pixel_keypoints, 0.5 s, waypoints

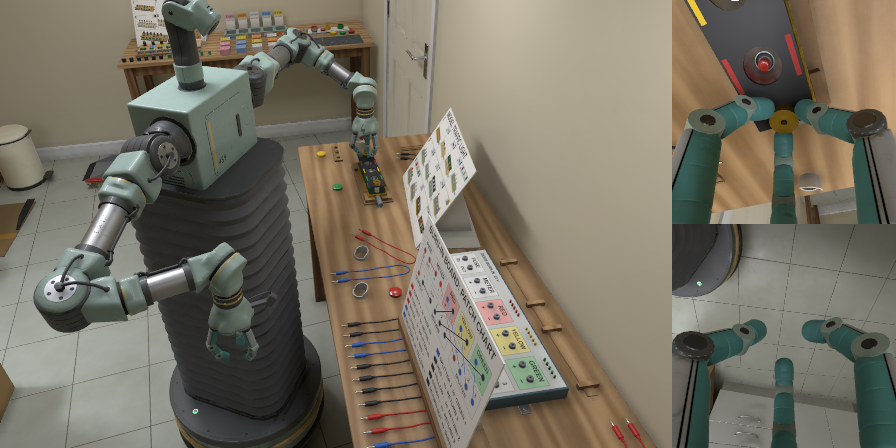R -216 277 1187, 2 82 57, -9 57 -81, 35, tips 0 -25 147, 22 13 147, -22 13 147. L 108 -258 1972, 4 81 58, -95 22 -24, 22, tips 0 19 146, 17 -8 146, -16 -10 146. Base. Camera 1016, -4 -81 -58

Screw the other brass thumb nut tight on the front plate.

R394627500404674498398699502i500500500m500500500 L528348500521396499536391501t500506500i505496500m494496500 B500500500
